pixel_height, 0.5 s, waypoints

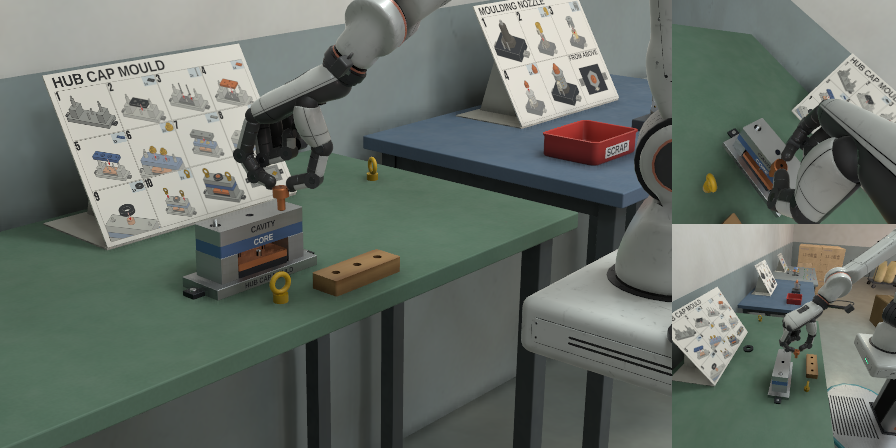R -84 469 1562, -5 100 -4, -93 -4 36, 6, tips 25 47 155, 26 84 157, 9 64 89, -14 61 80, -31 59 72. Base. Camera 608, 0 32 95, 100 1 0

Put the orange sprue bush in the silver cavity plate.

R252183144499538501494t501506498i500495497m500500500r499500500l501499501 B500500500
